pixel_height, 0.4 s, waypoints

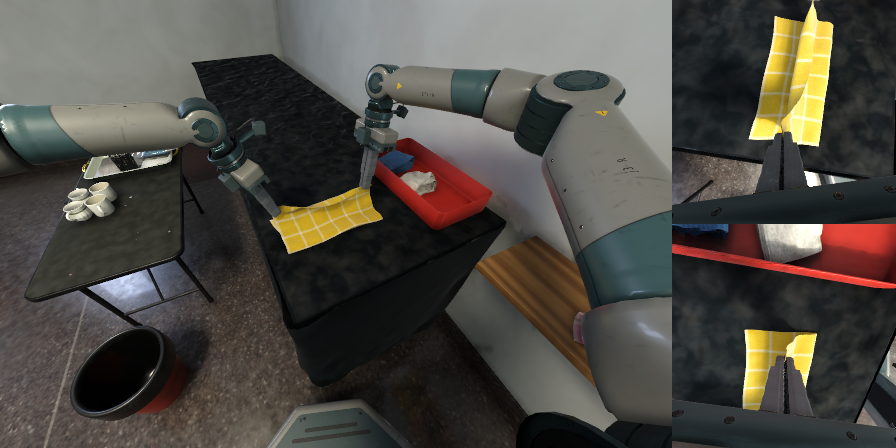R 86 428 577, -11 98 -17, 45 -10 -89, 3. L -161 430 463, 30 94 13, 69 -12 -71, 2. Base. Head -6 46. Camera 524, 0 72 69, 100 0 0

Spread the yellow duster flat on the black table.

R359186067499500494497 L273212066485480505498 B500500500 E500500
